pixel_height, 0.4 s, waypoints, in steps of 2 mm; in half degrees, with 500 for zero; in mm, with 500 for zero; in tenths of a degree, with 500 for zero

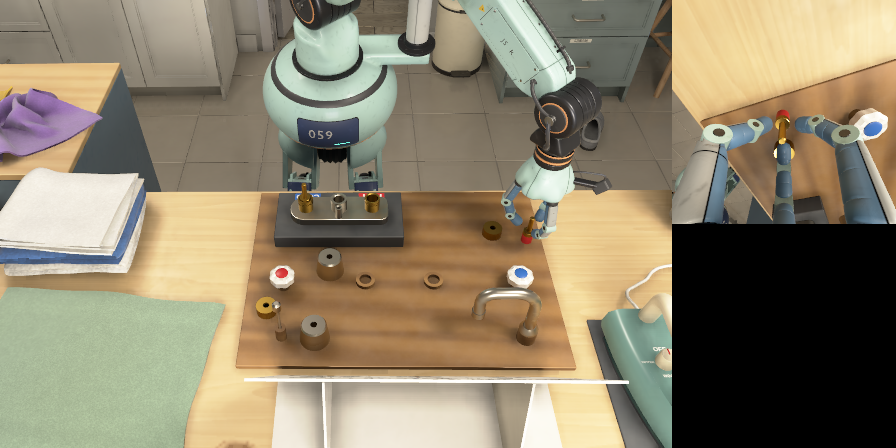R 331 815 762, -1 100 1, -76 0 -65, 30, tips 0 -24 146, 20 11 146, -20 11 146. Base. Camera 1738, -2 73 68, 100 3 0

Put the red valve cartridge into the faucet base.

R531221461500500500490t500506500i495497500m505497500
